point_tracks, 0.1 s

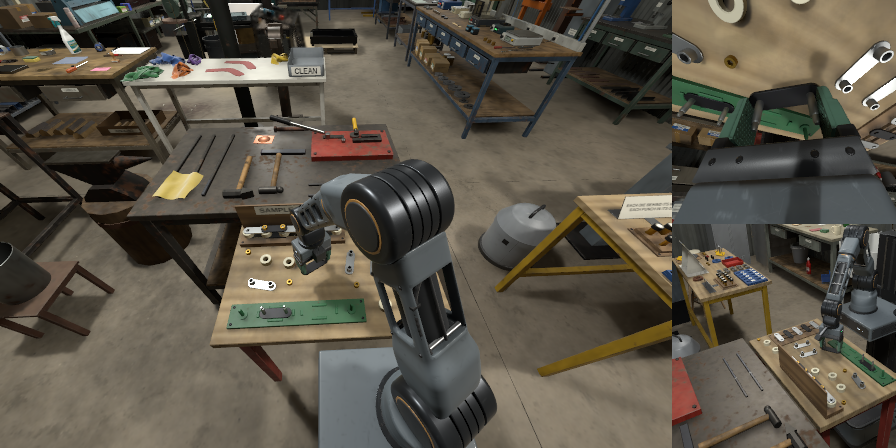R -66 109 733, 0 66 75, 81 -43 38, 73. Base. Camera 724, 0 -66 -75
0: (309.7, 234.2, 0.643)
1: (299.3, 267.2, 0.715)
2: (325.6, 251.9, 0.750)
base: (0.000, 0.000, 0.000)

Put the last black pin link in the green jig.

0: (311.2, 253.1, 0.597)
1: (300.1, 281.6, 0.678)
2: (328.3, 273.7, 0.695)
